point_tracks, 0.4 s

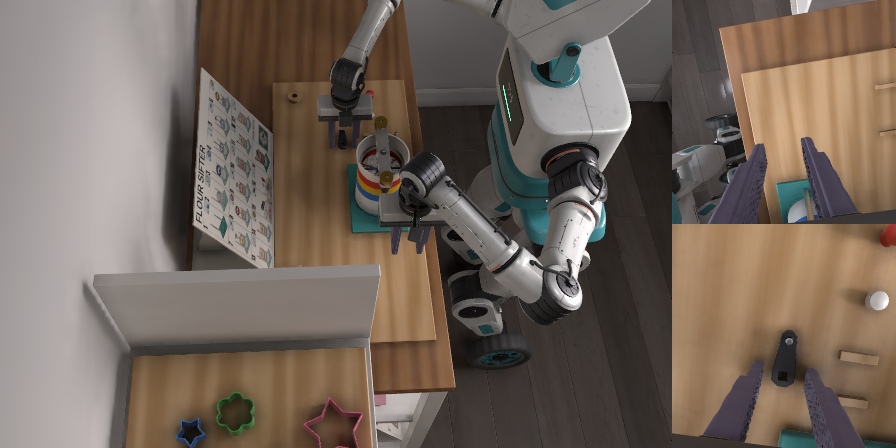R 19 -209 1906, -2 50 87, 100 -4 4, 45. L 142 45 1481, -2 50 87, -100 2 -3, 38. Base. Camera 1569, 2 -50 -86
0: (343.6, 112.1, 1.802)
1: (329.7, 141.9, 1.904)
2: (354.7, 141.1, 1.907)
10: (412.6, 214.7, 1.377)
11: (391.6, 245.7, 1.480)
12: (420.5, 245.0, 1.482)
base: (0.000, 0.000, 0.000)

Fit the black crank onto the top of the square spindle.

0: (343.3, 112.4, 1.803)
1: (337.9, 141.9, 1.907)
2: (345.9, 141.7, 1.908)
10: (412.7, 214.9, 1.377)
11: (391.6, 245.9, 1.480)
12: (420.6, 245.2, 1.482)
